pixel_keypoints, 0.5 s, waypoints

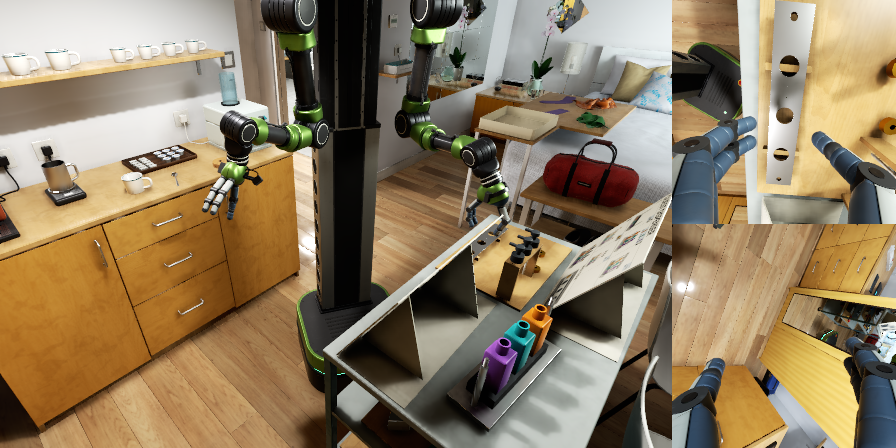R -318 -34 1090, -31 95 -7, -9 -10 -99, 126, tips 0 -75 146, 12 74 147, -12 74 147. L 464 7 1226, 0 84 54, 70 39 -60, 60, tips 0 39 146, 12 -38 146, -12 -38 147. Base. Camera 744, 0 -85 -53

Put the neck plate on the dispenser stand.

R399420500i500500500m500500500 L653471521655527523634513517t500494500i500505500m500505500
